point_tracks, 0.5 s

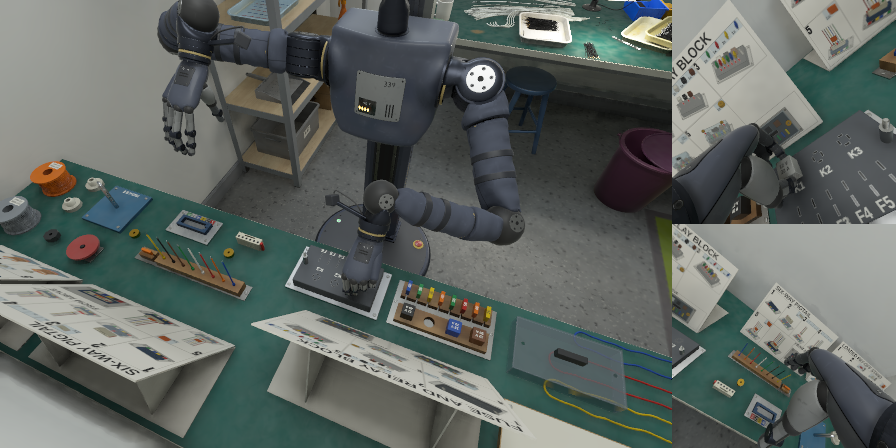R -279 -194 753, 2 62 79, -37 73 -57, 96, tips 15 -12 123, 21 106 124, 4 106 125, -13 107 122, -28 104 102. L 40 141 817, 0 64 77, 37 -72 59, 11, tips 15 -28 124, 16 -64 125, 7 -45 63, -10 -43 56, -22 -42 51. Base. Camera 796, -2 -62 -79
0: (184.3, 79.0, 0.658)
1: (219.2, 116.5, 0.786)
2: (187.5, 148.6, 0.720)
3: (0.015, -0.012, 0.123)
4: (0.021, 0.106, 0.124)
5: (0.004, 0.106, 0.125)
6: (-0.013, 0.107, 0.122)
7: (-0.028, 0.104, 0.102)
10: (354.2, 254.5, 0.724)
11: (354.6, 278.6, 0.826)
12: (349.9, 289.7, 0.807)
13: (0.015, -0.028, 0.124)
14: (0.016, -0.064, 0.125)
15: (0.007, -0.045, 0.063)
16: (-0.010, -0.043, 0.056)
17: (-0.022, -0.042, 0.051)
base: (0.000, 0.000, 0.000)

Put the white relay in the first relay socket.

0: (183.7, 80.2, 0.658)
1: (218.7, 117.4, 0.785)
2: (187.1, 149.7, 0.719)
10: (353.7, 259.3, 0.735)
11: (353.7, 284.1, 0.834)
12: (350.7, 291.2, 0.823)
13: (0.019, -0.064, 0.107)
14: (0.022, -0.027, 0.106)
17: (-0.021, -0.042, 0.051)
